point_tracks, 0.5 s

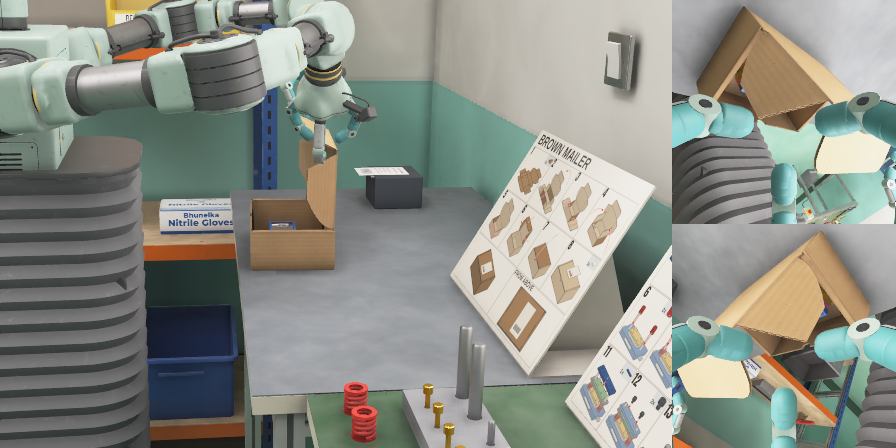R -22 -132 1592, -1 68 73, -91 29 -29, 44, tips 0 -30 133, 26 15 132, -25 15 132. L -47 -219 1899, 7 96 -26, 95 -14 -26, 43, tips 0 30 133, 26 -15 132, -26 -15 133. Base. Camera 1288, 2 -96 -27
0: (322.0, 89.1, 1.504)
1: (339.0, 140.0, 1.601)
2: (304.6, 150.0, 1.583)
3: (0.000, -0.030, 0.133)
4: (0.026, 0.015, 0.132)
5: (-0.025, 0.015, 0.132)
10: (307.8, 60.1, 1.930)
11: (326.5, 111.9, 1.891)
12: (296.7, 117.3, 1.907)
13: (0.000, 0.030, 0.133)
14: (0.026, -0.015, 0.132)
15: (-0.026, -0.015, 0.133)
base: (0.000, 0.000, 0.000)

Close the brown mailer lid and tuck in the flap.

0: (344.6, 70.3, 1.587)
1: (336.6, 135.9, 1.652)
2: (306.5, 132.3, 1.615)
4: (0.026, 0.015, 0.133)
5: (-0.026, 0.015, 0.132)
10: (333.2, 54.4, 1.844)
11: (328.9, 117.3, 1.841)
12: (300.5, 108.7, 1.864)
14: (0.026, -0.015, 0.133)
